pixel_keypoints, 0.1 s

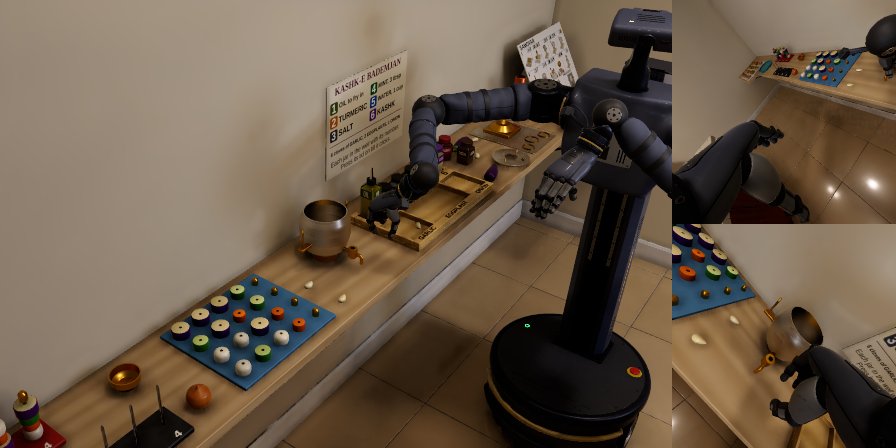R 126 20 1956, 3 80 60, -91 -23 35, 17, tips 15 24 125, 15 69 126, 6 43 74, -10 40 66, -21 39 59. L 493 -48 1634, -1 85 53, 86 -27 44, 96, tips 15 12 123, 21 -106 124, 4 -106 125, -13 -107 122, -28 -104 102. Base. Camera 1192, 1 -85 -53

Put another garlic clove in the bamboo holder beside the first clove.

R546456500553513499537507501t500500500i500500500m500500500r500500500l500500499 L725396499734458500697477500 B553500500
